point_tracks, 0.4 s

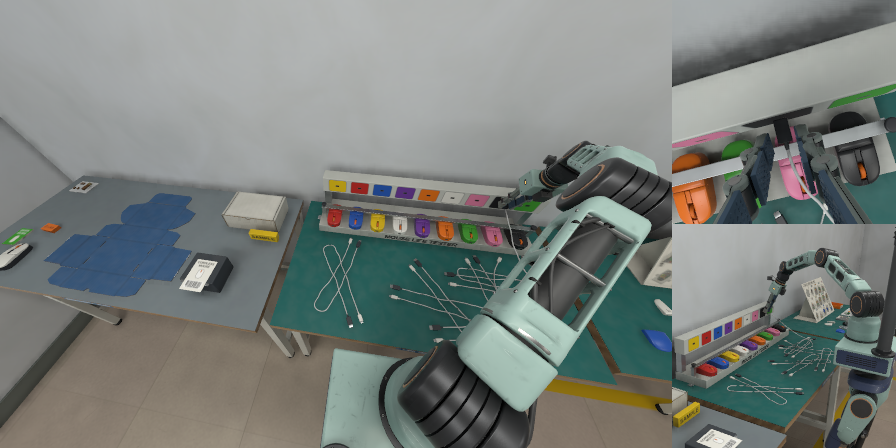R 637 -75 827, 6 32 95, 99 13 -10, 26. Base. Camera 771, 0 -65 -76
0: (533.0, 187.7, 0.713)
1: (501.0, 202.0, 0.829)
2: (514.2, 203.5, 0.824)
base: (0.000, 0.000, 0.000)

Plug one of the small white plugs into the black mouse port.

0: (546.0, 196.0, 0.658)
1: (511.1, 210.2, 0.774)
2: (524.7, 212.5, 0.768)
